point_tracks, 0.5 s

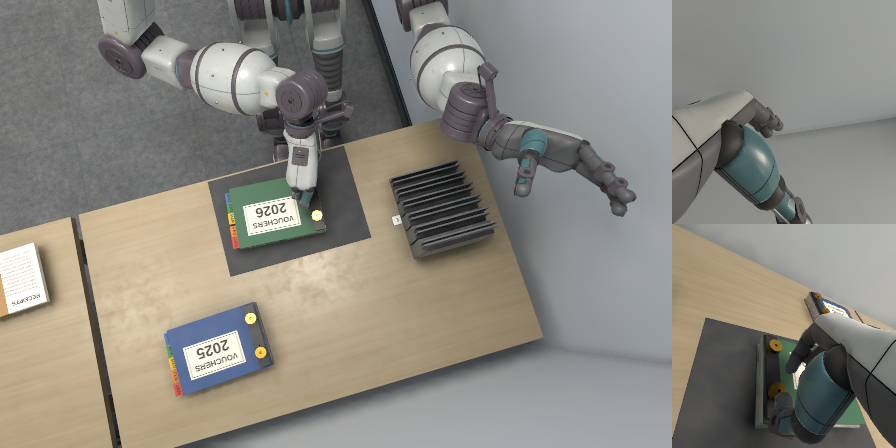R -67 -94 1162, 0 24 97, -16 96 -24, 17, tips 24 32 133, 25 84 135, 9 55 92. L 335 -45 688, -6 71 -71, -99 -10 -1, 119, tips 21 14 152, 30 -130 154, 6 -130 154. Base. Camera 1189, 1 -19 -98
0: (304.2, 166.0, 1.045)
1: (308.5, 176.5, 1.166)
2: (305.8, 191.0, 1.158)
3: (0.024, 0.032, 0.133)
4: (0.025, 0.084, 0.135)
5: (0.009, 0.055, 0.092)
10: (550.1, 141.5, 0.773)
11: (522.7, 186.2, 0.687)
12: (619.6, 196.0, 0.689)
13: (0.021, 0.014, 0.152)
14: (0.030, -0.130, 0.154)
15: (0.006, -0.130, 0.154)
base: (0.000, 0.000, 0.000)

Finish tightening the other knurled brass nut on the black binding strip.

0: (306.2, 175.0, 1.041)
1: (308.0, 184.5, 1.162)
2: (310.8, 199.1, 1.153)
3: (0.024, 0.033, 0.133)
10: (549.9, 141.8, 0.773)
11: (522.4, 186.6, 0.687)
12: (619.3, 196.4, 0.689)
13: (0.021, 0.013, 0.152)
